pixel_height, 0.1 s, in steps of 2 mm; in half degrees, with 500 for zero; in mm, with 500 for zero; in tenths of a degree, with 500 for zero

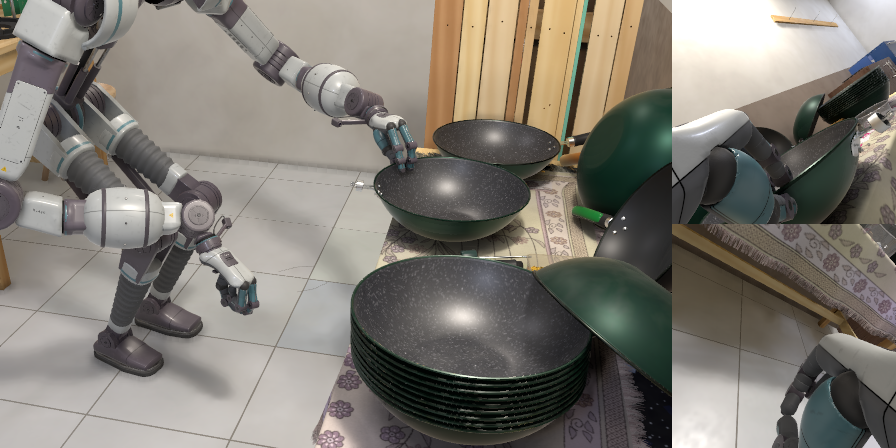R -224 1013 1475, -1 99 -10, 77 -5 -63, 0, tips 24 47 133, 27 70 135, 9 56 78. L 177 701 1677, 32 74 -59, -34 67 66, 0, tips 22 -50 152, 31 -68 155, 6 -67 154. Base. Camera 1347, 1 46 89, 100 -2 0

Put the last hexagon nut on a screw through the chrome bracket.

R237312167t501504498i500497498m500500500 L395165324499493500500t502480492i498517493m501506497 B500500500
